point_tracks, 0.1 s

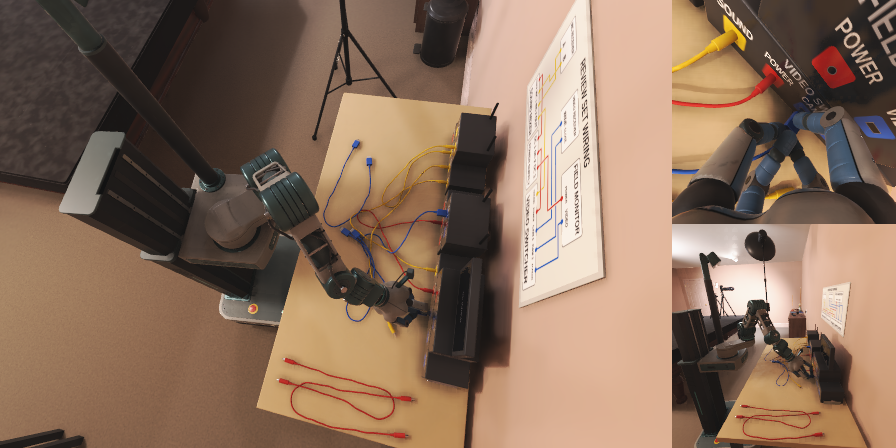R 227 252 995, 68 38 63, -18 91 -36, 0, tips 0 -10 158, 30 0 158, 0 10 156, 9 0 142. Base. Camera 1064, -10 -37 -92
0: (388.5, 299.0, 0.920)
1: (412.5, 305.3, 0.999)
2: (411.9, 312.2, 0.991)
3: (0.000, -0.010, 0.158)
4: (0.030, 0.000, 0.158)
5: (0.000, 0.010, 0.156)
6: (0.009, 0.000, 0.142)
base: (0.000, 0.000, 0.000)

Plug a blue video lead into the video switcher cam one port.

0: (389.5, 299.3, 0.919)
1: (413.6, 305.7, 0.998)
2: (413.0, 312.5, 0.990)
3: (0.000, -0.005, 0.156)
4: (0.028, 0.000, 0.158)
5: (0.000, 0.002, 0.152)
6: (0.007, 0.000, 0.144)
base: (0.000, 0.000, -0.001)
